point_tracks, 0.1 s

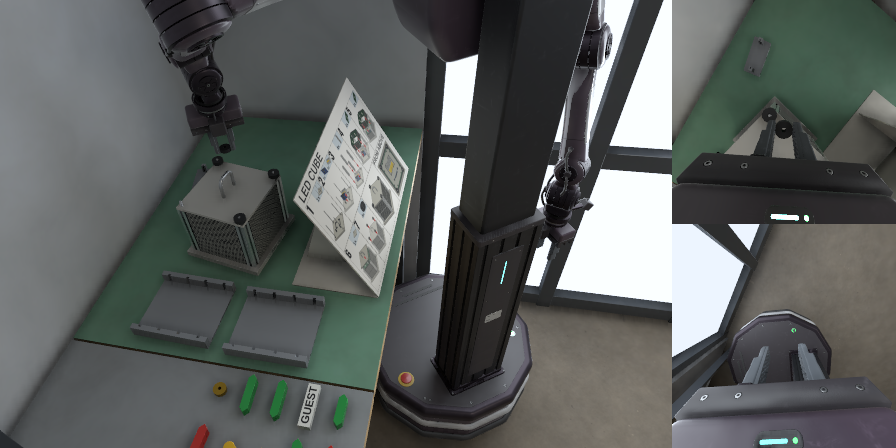R 581 71 1442, 8 69 72, 38 64 -67, 40. L -251 -176 1169, 3 54 84, 96 -26 14, 24. Base. Camera 1724, -8 -69 -72
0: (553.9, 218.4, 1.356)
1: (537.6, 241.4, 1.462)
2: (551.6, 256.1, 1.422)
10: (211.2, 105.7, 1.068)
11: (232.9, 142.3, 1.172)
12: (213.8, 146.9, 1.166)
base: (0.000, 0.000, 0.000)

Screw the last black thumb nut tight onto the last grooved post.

0: (553.9, 218.3, 1.356)
1: (537.5, 241.2, 1.462)
2: (551.5, 255.9, 1.422)
10: (200.8, 113.2, 1.050)
11: (213.7, 151.6, 1.152)
12: (205.8, 155.7, 1.144)
